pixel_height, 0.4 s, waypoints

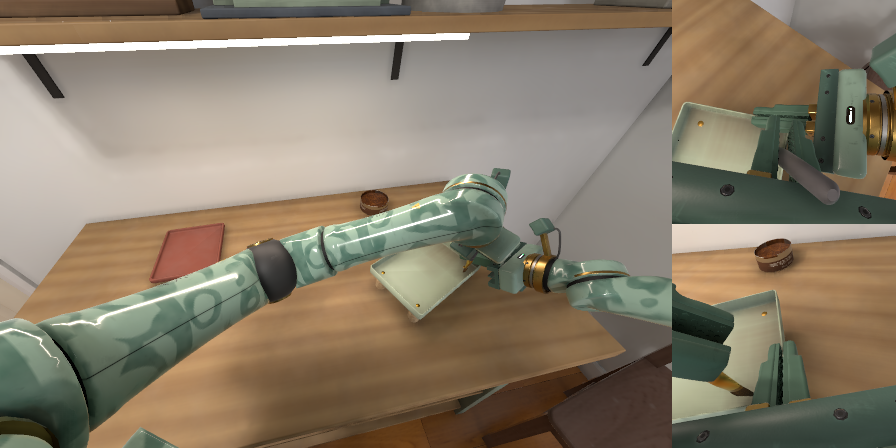R 292 433 366, -53 47 71, 81 1 59, 2. L 283 365 331, 53 75 39, 59 0 -81, 10. Base. Head 19 43. Camera 497, 0 68 73, 100 0 0

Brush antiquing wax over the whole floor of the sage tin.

R465253062499500500498 L439219130500500500490 B500500500
